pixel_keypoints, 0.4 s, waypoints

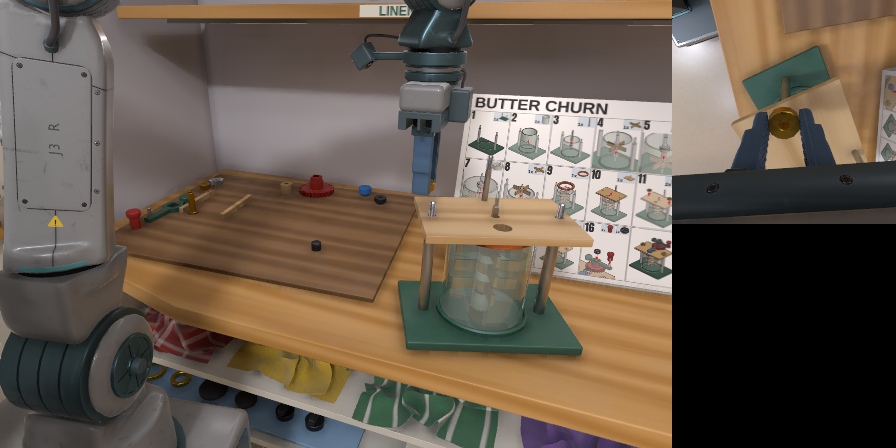R 110 -55 564, 0 91 41, 39 -38 84, 26. Base. Camera 390, 0 -91 -42

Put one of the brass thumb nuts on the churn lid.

R602288500591441520595434480 B500500500
